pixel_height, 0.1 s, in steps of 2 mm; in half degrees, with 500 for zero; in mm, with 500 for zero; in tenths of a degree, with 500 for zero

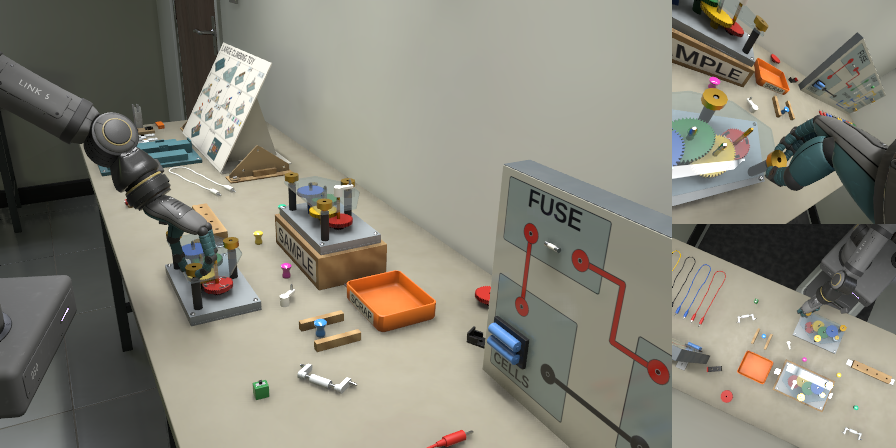R -215 434 845, 0 100 0, 94 0 -35, 18, tips 13 23 104, 18 55 105, 3 54 105. Base. Camera 1321, 0 40 92, 100 1 0

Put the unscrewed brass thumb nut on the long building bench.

R192255452500500500485t500509498i500492498m500497499 B500500500
